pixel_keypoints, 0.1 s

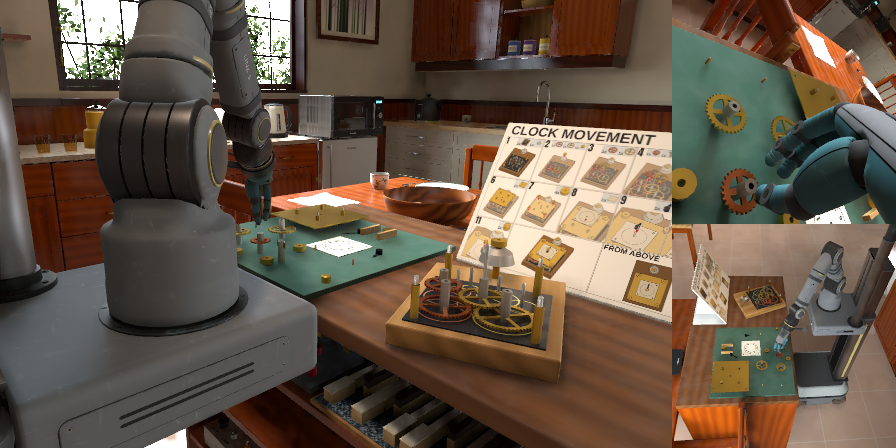R -148 -15 960, -1 95 30, 10 -30 95, 15, tips 13 25 105, 20 53 106, 5 53 105. Base. Camera 323, 1 -97 -26

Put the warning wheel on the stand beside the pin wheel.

R422406504421501501427492507t500497500i500504500m500504500 B500500500
